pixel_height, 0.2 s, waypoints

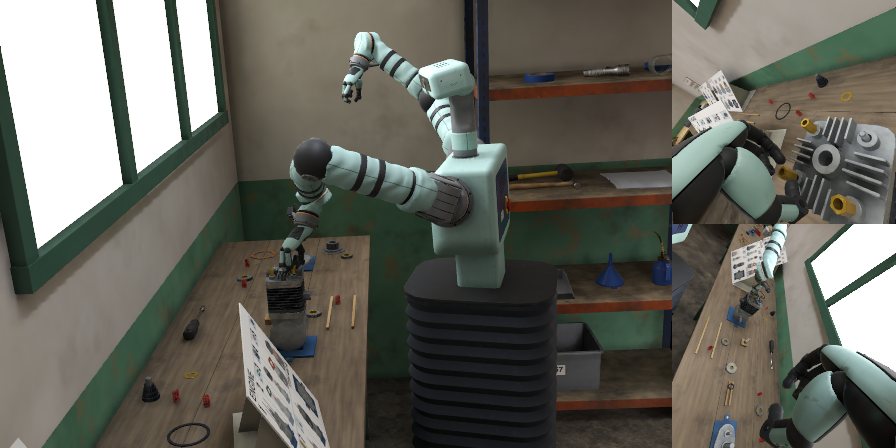R 29 336 2505, -7 100 5, -61 0 -79, 12, tips 14 22 91, 14 57 92, 6 36 63. L -152 661 1854, 0 100 0, 53 0 85, 12, tips 14 -22 91, 14 -57 92, 5 -36 62. Base. Camera 886, -2 28 96, 100 7 0

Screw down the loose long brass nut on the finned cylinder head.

R351102551500500500501t499498500m500500499 L293270226500400500501t500500500m500500501 B500500500
